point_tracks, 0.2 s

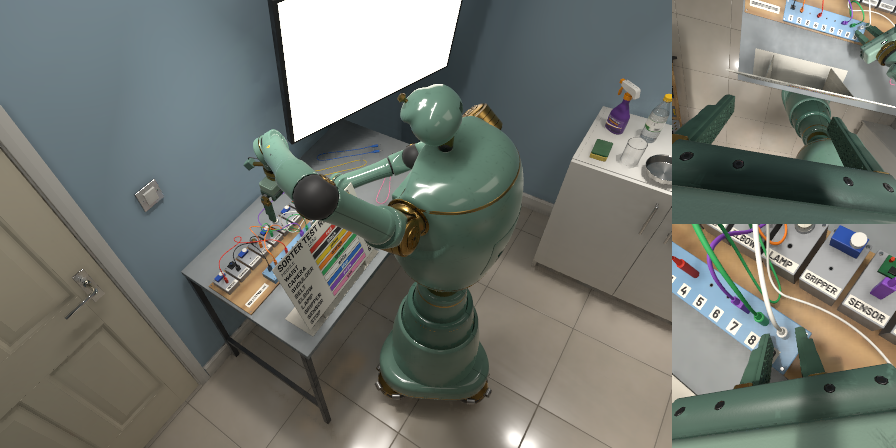R -85 -14 1882, -48 63 61, -17 -75 64, 27. L -141 -58 1353, 10 64 77, 58 -66 47, 110. Base. Camera 1487, -10 -63 -77
0: (327.8, 199.5, 1.809)
1: (314.2, 224.0, 1.867)
2: (312.6, 215.0, 1.897)
10: (277.2, 172.3, 1.261)
11: (299.3, 188.3, 1.384)
12: (270.5, 217.7, 1.323)
base: (0.000, 0.000, 0.000)

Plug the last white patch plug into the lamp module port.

0: (330.5, 195.4, 1.794)
1: (316.7, 220.2, 1.852)
2: (315.0, 211.2, 1.882)
10: (277.4, 172.2, 1.262)
11: (299.5, 188.2, 1.384)
12: (270.6, 217.6, 1.323)
